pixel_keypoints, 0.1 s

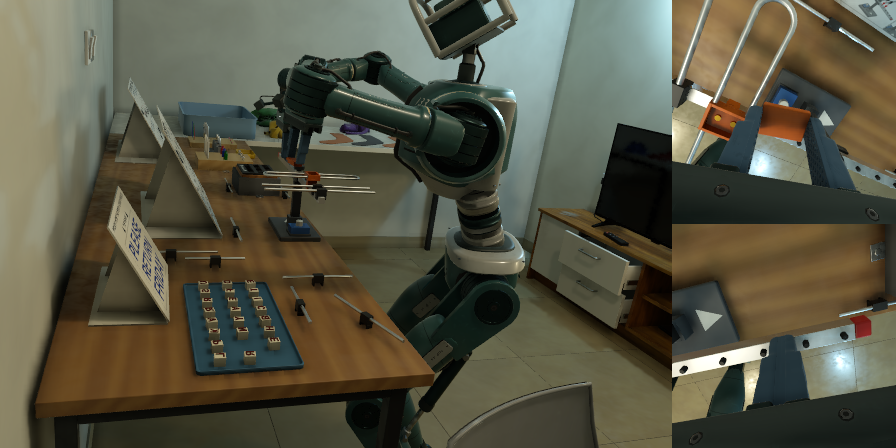R -147 -203 1718, -11 94 31, -27 -33 90, 0. L -98 -165 1446, -21 92 32, -52 -38 76, 39. Base. Camera 509, 11 -95 -30

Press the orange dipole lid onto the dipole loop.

R452332500449396498448393502 L481321483469393475471396494 B500500500
